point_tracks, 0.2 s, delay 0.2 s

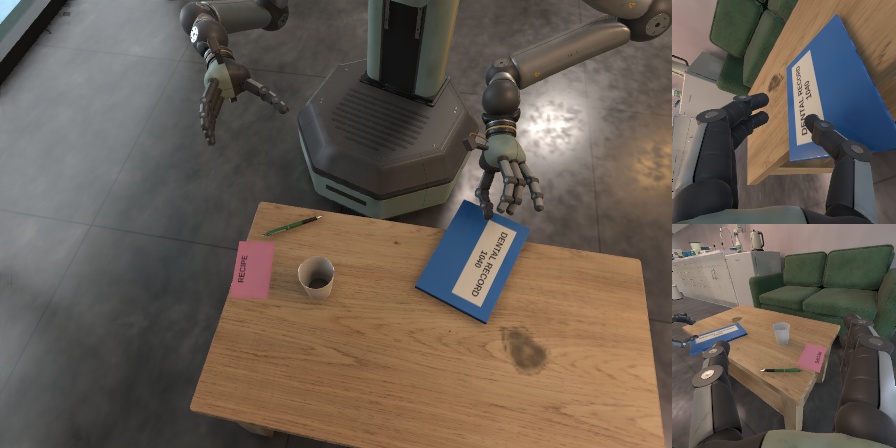R -174 -201 900, 40 82 -42, -92 35 -18, 126, tips 0 -75 145, 23 74 147, 0 74 147, -23 74 147. L 325 -31 932, -7 98 -20, -40 15 90, 42, tips 0 34 145, 23 -26 147, 0 -26 147, -23 -74 147. Camera 874, -4 -51 -86
0: (224.9, 74.7, 0.951)
1: (279.7, 106.0, 0.914)
2: (206.6, 129.9, 0.887)
3: (0.000, -0.075, 0.145)
4: (0.023, 0.074, 0.147)
5: (0.000, 0.074, 0.147)
6: (-0.023, 0.074, 0.147)
10: (499.7, 149.9, 0.956)
11: (488.7, 210.2, 0.960)
12: (511.0, 204.6, 0.904)
13: (0.000, 0.034, 0.145)
14: (0.023, -0.026, 0.147)
15: (0.000, -0.026, 0.147)
16: (-0.023, -0.074, 0.147)

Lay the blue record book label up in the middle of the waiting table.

0: (224.8, 74.7, 0.951)
1: (279.6, 106.0, 0.914)
2: (206.5, 129.8, 0.887)
10: (510.8, 137.8, 0.990)
11: (498.5, 194.3, 0.978)
12: (513.3, 184.5, 0.925)
13: (0.000, 0.027, 0.145)
16: (-0.023, -0.067, 0.147)
